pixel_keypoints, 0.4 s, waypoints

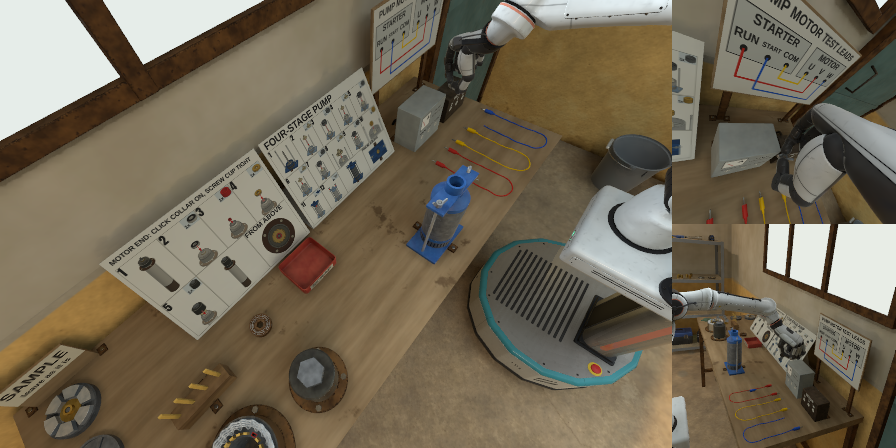R 353 -416 919, 5 52 85, -15 -84 52, 1, tips 25 51 154, 26 82 156, 9 64 89, -14 61 80, -31 59 72. Base. Camera 802, -8 -53 -84

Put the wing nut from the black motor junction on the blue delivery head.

R636284382625348394623344390t500504498i501495498m500500500r500500500l501500500 B500500500
